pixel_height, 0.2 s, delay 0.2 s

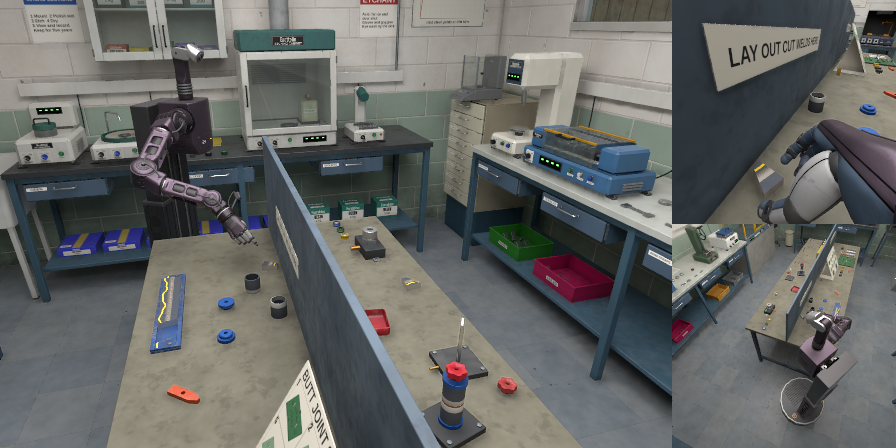R -300 712 1495, 56 80 22, 37 0 -93, 28, tips 12 12 104, 13 67 105, 5 37 63, -8 34 56, -17 33 50. Base. Camera 812, 0 40 92, 100 1 0

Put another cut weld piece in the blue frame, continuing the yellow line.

R255245084502536491500t500500500i499500500m500500500r500500500l500500500 B500500500
